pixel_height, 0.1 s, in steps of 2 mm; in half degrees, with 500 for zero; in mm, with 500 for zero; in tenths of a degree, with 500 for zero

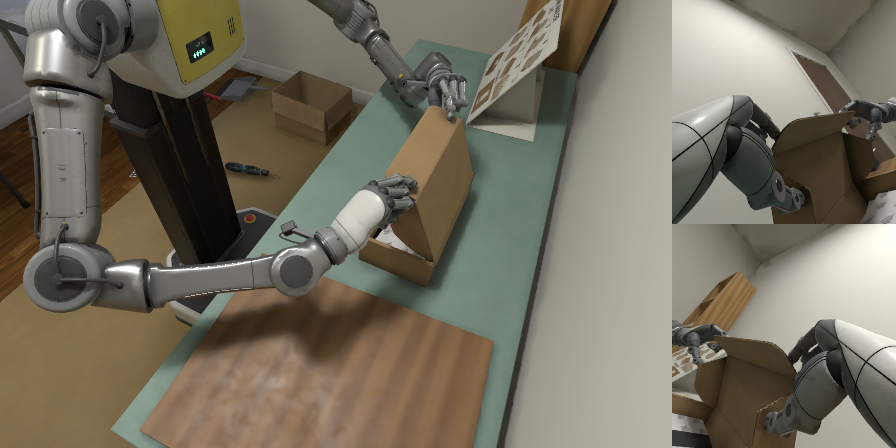R 115 526 499, 72 44 54, 40 -89 20, 42, tips 12 9 134, 16 89 135, 7 47 80, -11 44 71. L 235 525 729, -3 44 -90, -6 89 45, 43, tips 12 -8 134, 16 -88 136, 7 -47 80, -11 -43 71. Base. Camera 1525, 0 76 65, 100 0 0

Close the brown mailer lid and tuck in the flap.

R395200497497500494496t501504500i501500500m500500500r500500500 L440123498497500495457t503464494i504536491m500500496r500500497
